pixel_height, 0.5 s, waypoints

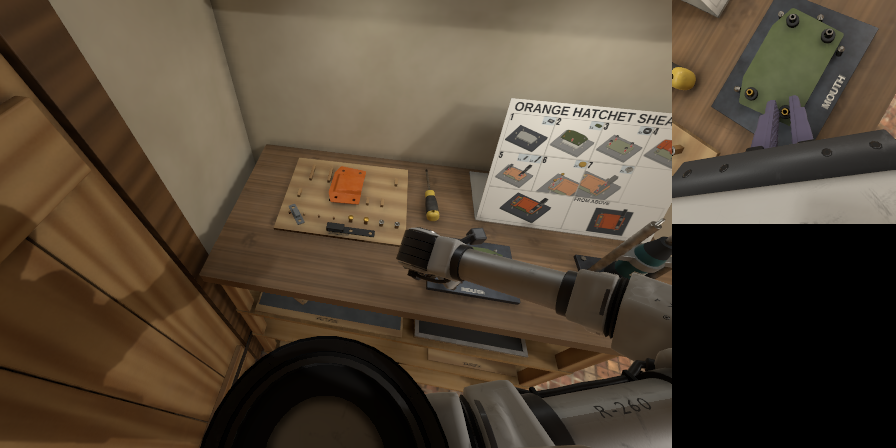R 260 600 340, 54 78 31, 50 0 -87, 15. Base. Camera 640, 0 79 61, 100 0 0

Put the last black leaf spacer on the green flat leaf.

R450265040500500500515 B500500500
